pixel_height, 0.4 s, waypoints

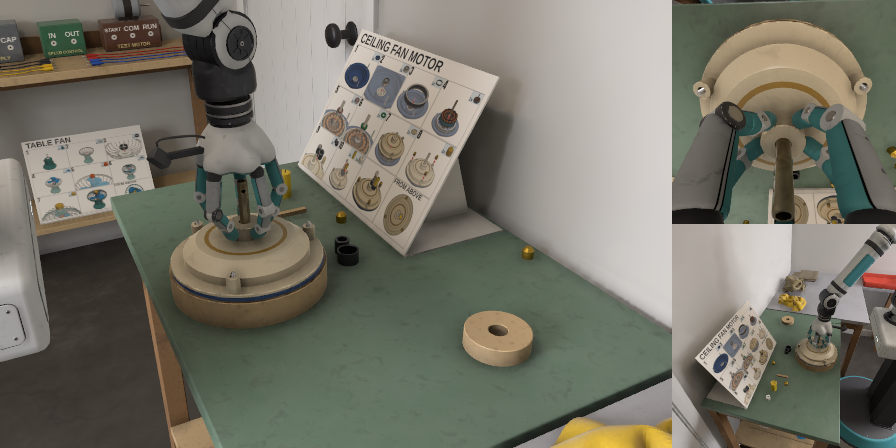R -134 411 802, 3 100 2, 49 -3 87, 37, tips 0 -26 146, 26 -8 147, 16 21 146, -16 23 147, -27 -8 147. Base. Camera 511, -1 46 89, 100 1 0

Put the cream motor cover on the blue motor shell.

R243219104500500500526t500485500i512495500m508511500r492510500l488495499 B500500500
